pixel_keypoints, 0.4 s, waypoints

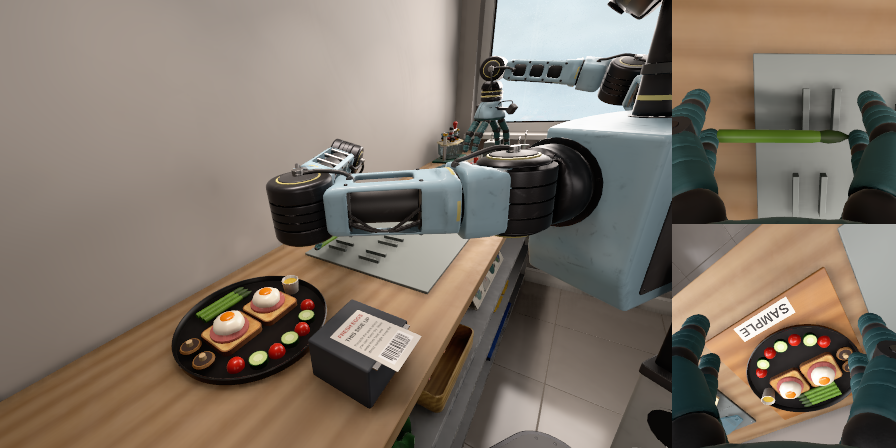R 478 -248 985, 9 92 39, -93 21 -29, 112, tips 19 -66 131, 19 66 131, -19 66 131, -19 -66 131. L -19 21 836, -19 80 58, 61 -37 70, 112, tips 18 65 131, 19 -66 131, -19 -65 131, -19 66 131. Base. Camera 418, -8 -92 -39

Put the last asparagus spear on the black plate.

R652323500 L462475401474520414437553403t500500500i500500500m500504502r500494503 B500500500
